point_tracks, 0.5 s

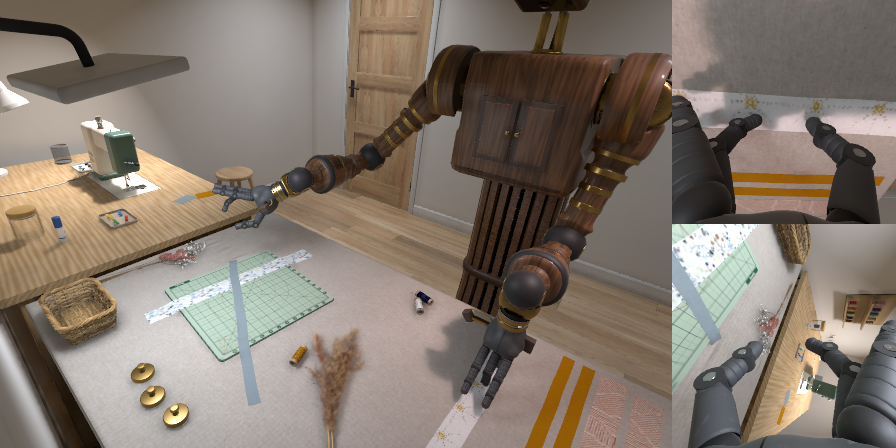R -312 -23 1131, -88 47 7, -45 -76 -47, 50, tips 0 -35 145, 23 102 129, 0 33 147, -23 100 132. L 354 331 836, -5 87 49, 67 -33 67, 51, tips 0 35 145, 23 -101 131, 0 -33 146, -23 -103 129. Camera 687, 3 -89 -46
0: (266.7, 196.9, 1.122)
1: (239.1, 224.3, 1.147)
2: (225.9, 206.5, 1.114)
3: (0.000, -0.035, 0.145)
4: (0.023, 0.102, 0.129)
5: (0.000, 0.033, 0.147)
6: (-0.023, 0.100, 0.132)
10: (506.7, 330.9, 0.778)
11: (497.8, 360.7, 0.860)
12: (485.6, 379.4, 0.813)
13: (0.000, 0.035, 0.145)
14: (0.023, -0.101, 0.131)
15: (0.000, -0.033, 0.146)
16: (-0.023, -0.103, 0.129)

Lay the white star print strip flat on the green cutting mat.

0: (266.7, 196.9, 1.122)
1: (239.1, 224.4, 1.148)
2: (225.8, 206.5, 1.114)
6: (-0.023, 0.103, 0.128)
10: (506.1, 332.0, 0.780)
11: (497.3, 361.6, 0.862)
12: (485.1, 380.3, 0.815)
13: (0.000, 0.036, 0.145)
14: (0.023, -0.103, 0.128)
